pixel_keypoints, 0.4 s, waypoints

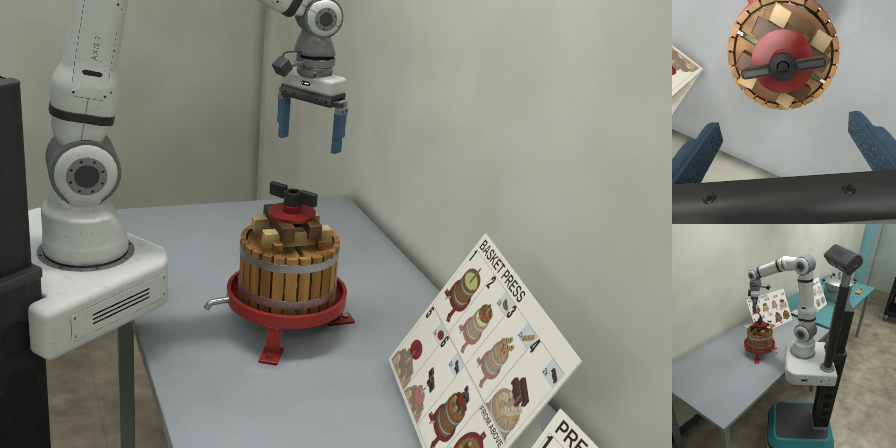R -48 -157 1613, -8 92 39, -82 -29 50, 110. Base. Camera 1629, 8 -92 -39

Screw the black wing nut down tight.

R479271501503380501446355501 B500500500
